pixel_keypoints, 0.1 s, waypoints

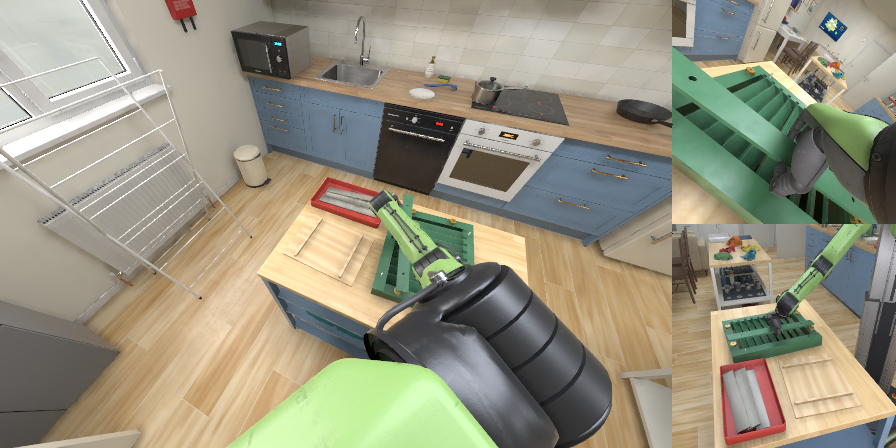R 265 60 861, 6 63 78, 98 13 -17, 22, tips 17 22 106, 17 72 108, 6 45 62, -10 42 56. Base. Head -35 52. Camera 802, 0 -62 -79

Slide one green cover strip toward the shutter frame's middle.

R574492499564521498571522500t500505499i501493498m500500500r500500500 B500500440 E500500
